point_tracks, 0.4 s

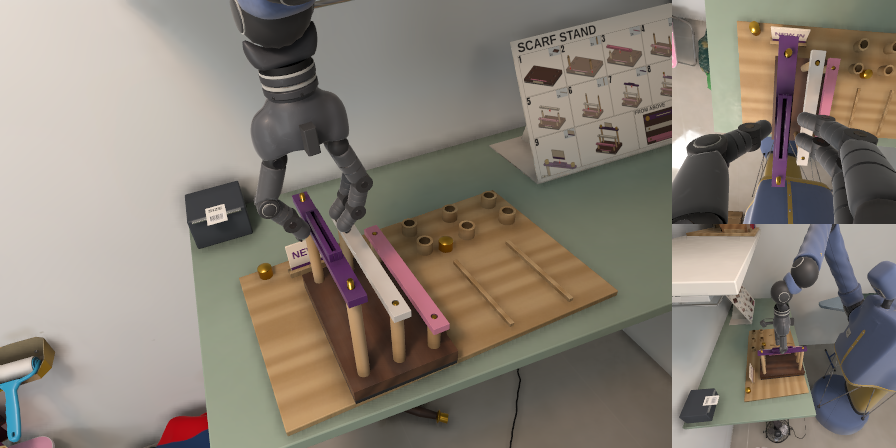R -21 -7 607, 15 77 62, 93 -33 18, 32, tips 0 -28 176, 15 27 178, -15 27 178. Base. Camera 607, -12 -78 -62
0: (301.1, 136.8, 0.533)
1: (300.7, 224.4, 0.602)
2: (337.6, 211.4, 0.612)
3: (0.000, -0.028, 0.176)
4: (0.015, 0.027, 0.178)
5: (-0.015, 0.027, 0.178)
base: (0.000, 0.000, 0.000)

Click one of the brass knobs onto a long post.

0: (282.5, 119.8, 0.524)
1: (286.2, 211.0, 0.594)
2: (323.0, 196.5, 0.604)
4: (0.015, 0.026, 0.178)
